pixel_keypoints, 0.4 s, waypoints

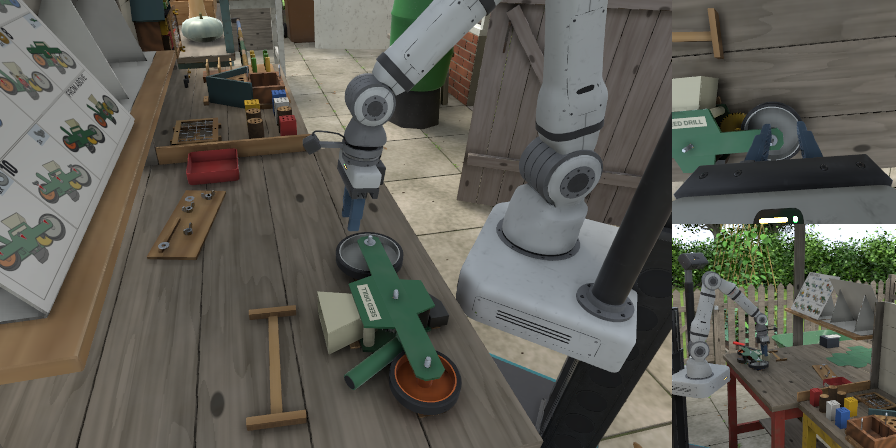R 28 -12 827, -12 83 55, -22 -56 80, 36. Base. Camera 568, 0 -82 -57

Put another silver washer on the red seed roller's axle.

R456374586451469576447445577 B500500500
